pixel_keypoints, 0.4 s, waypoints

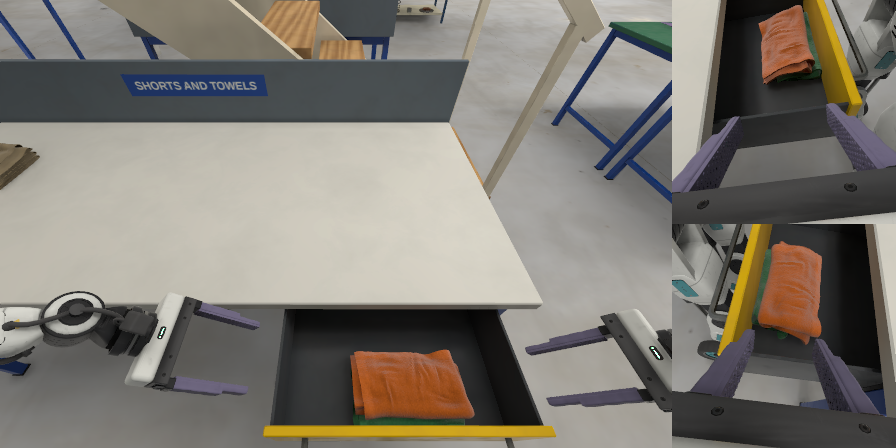R 374 269 487, -67 49 56, 0 -76 66, 70. L -167 242 503, 74 43 51, 0 76 -65, 100. Base. Head 0 49. Camera 1357, 0 -65 -76

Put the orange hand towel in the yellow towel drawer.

R783699485711761500689685490 L362677471420749495430657477
